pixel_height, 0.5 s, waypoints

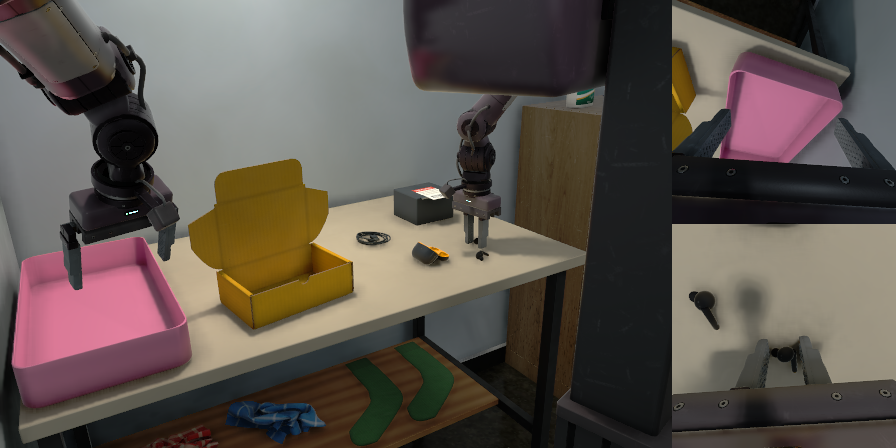R 315 487 1215, 3 100 2, -54 0 84, 31. L -300 278 665, -29 91 31, -73 0 -68, 110. Base. Camera 500, -2 33 94, 100 5 0

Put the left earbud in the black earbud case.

R475240012500500500492 L121263221 B500500500
